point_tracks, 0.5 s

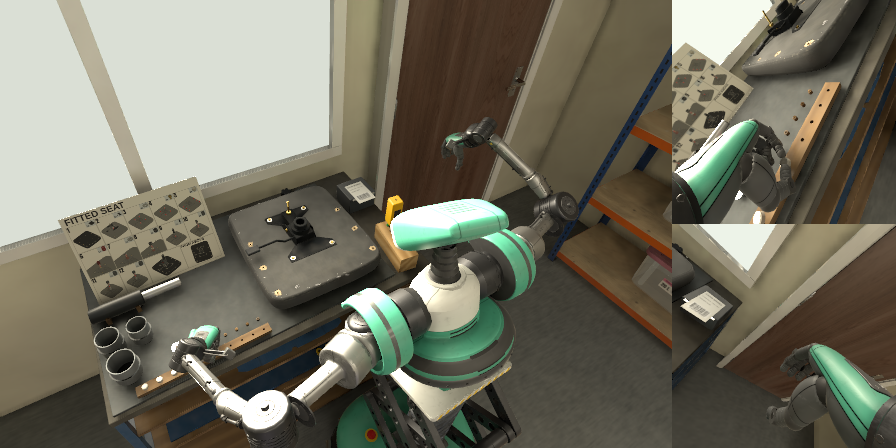R 406 -222 1450, 9 64 76, -40 -68 61, 55, tips 15 12 125, 21 82 126, 4 82 126, -13 83 122, -28 85 109. L -353 372 1210, -3 68 74, -2 73 -68, 3, tips 18 -33 106, 19 -59 108, 6 -43 68, -10 -40 61, -21 -40 55. Base. Camera 1914, 2 -71 -71
0: (455.4, 132.2, 1.359)
1: (457.1, 166.2, 1.427)
2: (444.8, 153.6, 1.473)
3: (0.015, 0.012, 0.125)
4: (0.021, 0.082, 0.126)
5: (0.004, 0.082, 0.126)
6: (-0.013, 0.083, 0.122)
7: (-0.028, 0.085, 0.109)
10: (205.9, 330.1, 1.122)
11: (213.4, 353.8, 1.202)
12: (215.2, 346.3, 1.218)
13: (0.018, -0.033, 0.106)
14: (0.019, -0.059, 0.108)
15: (0.006, -0.043, 0.068)
16: (-0.010, -0.040, 0.061)
17: (-0.021, -0.040, 0.055)
base: (0.000, 0.000, 0.000)

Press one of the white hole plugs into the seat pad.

0: (455.6, 132.2, 1.359)
1: (457.2, 166.2, 1.427)
2: (444.9, 153.6, 1.474)
6: (-0.012, 0.083, 0.122)
10: (231.1, 302.8, 1.121)
11: (236.9, 328.0, 1.202)
12: (238.3, 321.7, 1.216)
13: (0.018, -0.039, 0.103)
14: (0.019, -0.053, 0.105)
15: (0.006, -0.043, 0.064)
16: (-0.010, -0.042, 0.057)
17: (-0.021, -0.040, 0.053)
